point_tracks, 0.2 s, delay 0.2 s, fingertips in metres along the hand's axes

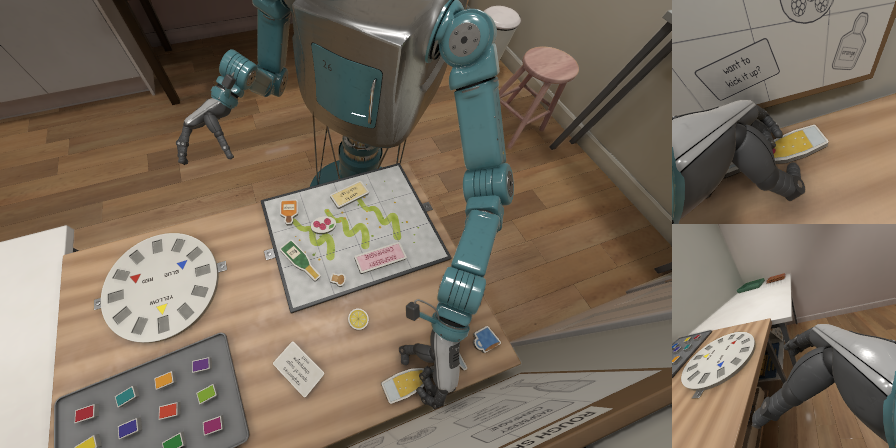R -320 -166 736, 9 98 15, -100 8 4, 96, tips 15 -12 123, 21 106 124, 4 106 125. L 150 313 602, -51 56 65, -38 -83 41, 29, tips 16 -13 110, 17 -71 106, 6 -43 74. Base. Camera 676, 2 -46 -89
0: (197.2, 104.7, 0.718)
1: (228.1, 153.5, 0.734)
2: (182.0, 157.9, 0.738)
3 thumb: (0.015, -0.012, 0.123)
4 index: (0.021, 0.106, 0.124)
5 middle: (0.004, 0.106, 0.125)
10: (455.6, 363.2, 0.524)
11: (403.8, 366.0, 0.612)
12: (415.6, 391.3, 0.592)
13 thumb: (0.016, -0.013, 0.110)
14 index: (0.017, -0.071, 0.106)
15 middle: (0.006, -0.043, 0.074)
base: (0.000, 0.000, 0.000)

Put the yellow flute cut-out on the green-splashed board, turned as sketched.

0: (197.2, 106.3, 0.716)
1: (228.2, 155.2, 0.733)
2: (182.0, 159.5, 0.738)
10: (454.9, 370.1, 0.531)
11: (402.1, 364.1, 0.627)
12: (417.4, 398.8, 0.601)
13 thumb: (0.016, -0.014, 0.109)
14 index: (0.014, -0.108, 0.108)
15 middle: (0.006, -0.044, 0.074)
